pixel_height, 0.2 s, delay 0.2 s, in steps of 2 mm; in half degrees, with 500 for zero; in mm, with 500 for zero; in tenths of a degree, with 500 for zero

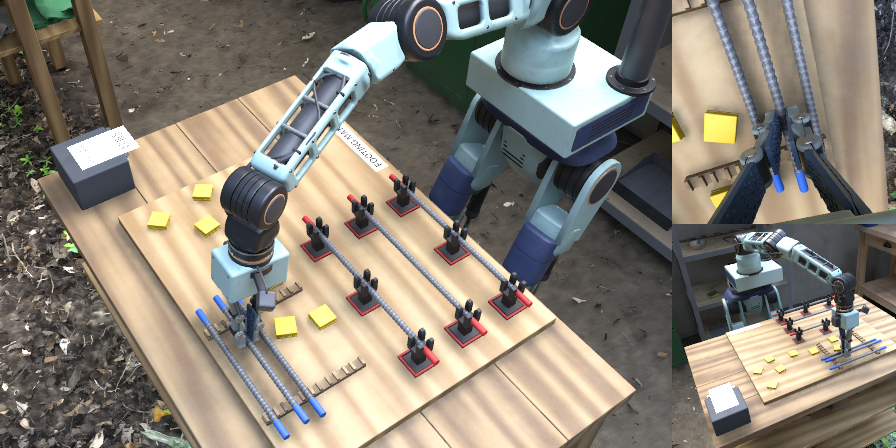R -137 989 681, -12 99 -8, -81 -14 -56, 9. Base. Camera 1893, 0 73 68, 100 0 0

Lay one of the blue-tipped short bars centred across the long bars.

R263292477500519499491 B500500500
